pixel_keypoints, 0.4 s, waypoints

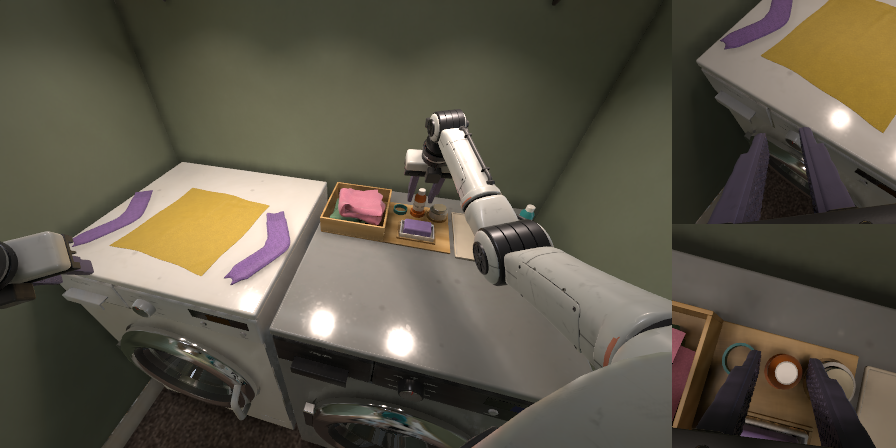R 243 -78 805, 5 48 87, 99 9 -11, 47. L -438 79 460, -31 19 93, 89 -30 35, 32. Head -27 40. Camera 522, 0 -77 -64

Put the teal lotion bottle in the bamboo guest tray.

R605398431580443441605446440 L180566501253562500215578500 E501499
